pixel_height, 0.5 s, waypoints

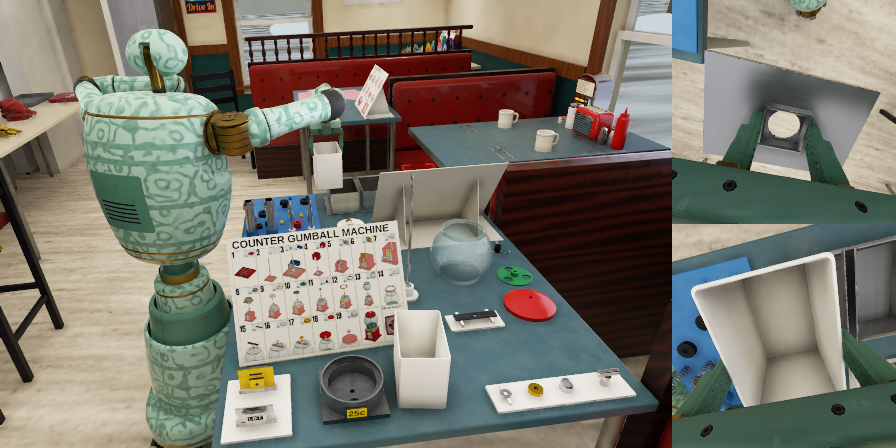R -59 556 1670, 0 100 0, 99 0 13, 100. L -620 499 1720, 0 100 0, -99 0 -10, 43. Base. Camera 778, -2 46 89, 100 4 0

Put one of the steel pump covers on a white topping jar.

R339151216501501501490 L181138280500500500490 B500500500
